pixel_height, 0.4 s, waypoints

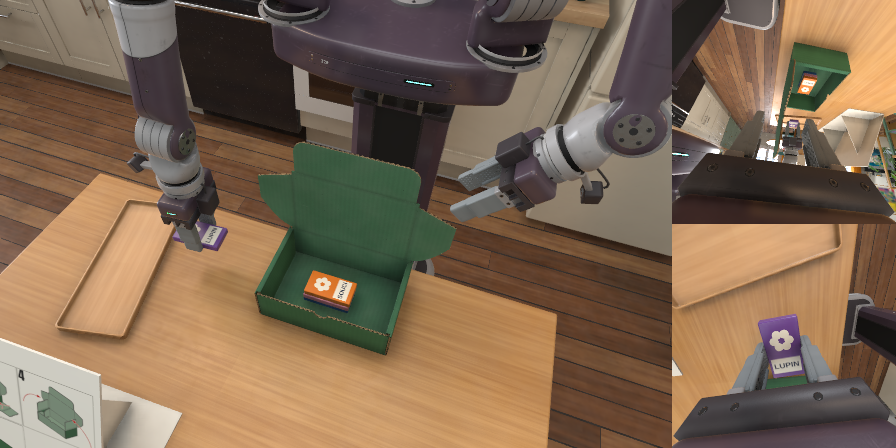R -231 643 497, -1 100 1, 26 -1 97, 45. L 193 481 443, -61 77 21, -34 -1 -94, 54. Base. Camera 741, 1 78 63, 100 -1 0

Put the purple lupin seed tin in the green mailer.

R276251114500506499490 L443204234 B500500500
